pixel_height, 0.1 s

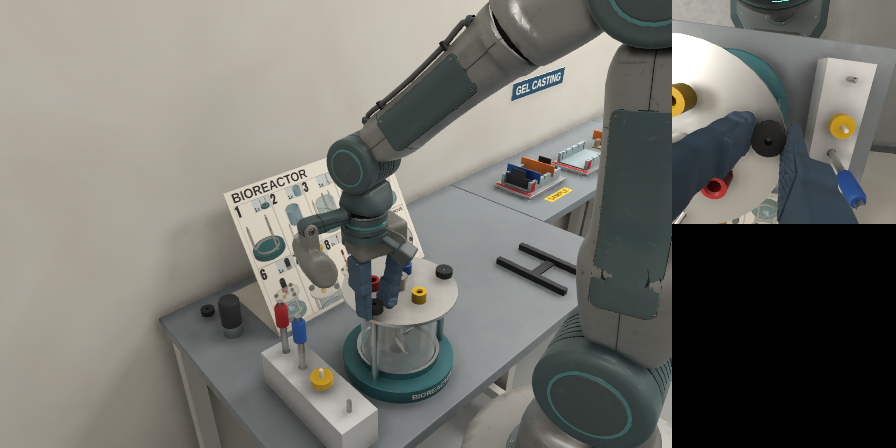R 27 511 631, 0 100 0, -87 0 -49, 26. Base. Camera 698, -2 49 87, 100 4 0

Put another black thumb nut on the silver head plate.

R365306185500560500474 B500500500
